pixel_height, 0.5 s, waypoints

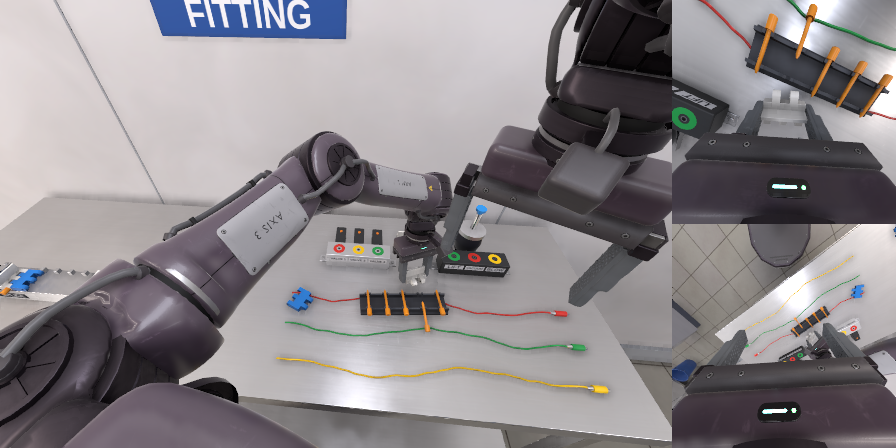R 173 225 182, 0 100 0, -82 0 57, 110. L 204 621 460, 5 98 -16, -95 0 -31, 56. Base. Camera 669, 0 69 72, 100 0 0

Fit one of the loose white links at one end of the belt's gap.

R510261444500500500500 L417259107499499500491 B500501500
